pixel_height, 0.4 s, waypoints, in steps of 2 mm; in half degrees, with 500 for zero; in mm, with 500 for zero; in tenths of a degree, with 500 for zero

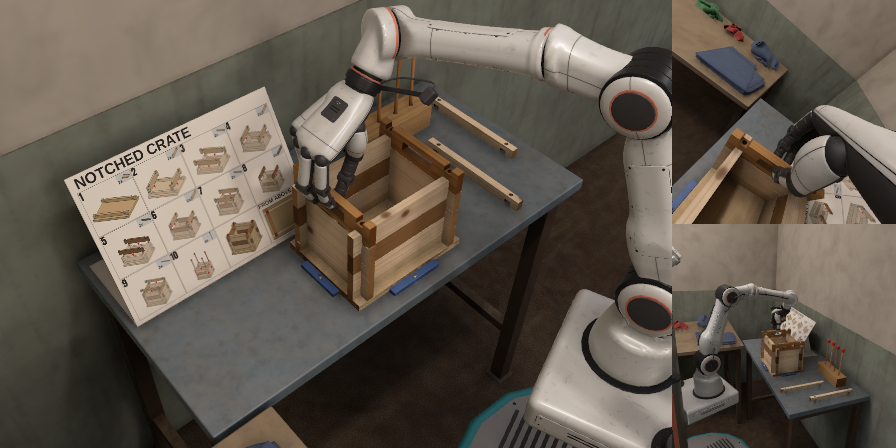R -6 912 957, -2 100 -2, -75 -3 -66, 10, tips 21 51 176, 33 82 178, 8 82 178, -14 61 79, -31 60 72. Base. Camera 1925, 0 72 69, 100 0 0

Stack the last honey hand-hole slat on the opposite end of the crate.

R332194505500500500504t500499500i500503500m500502500r500500500l501499500 B500500500
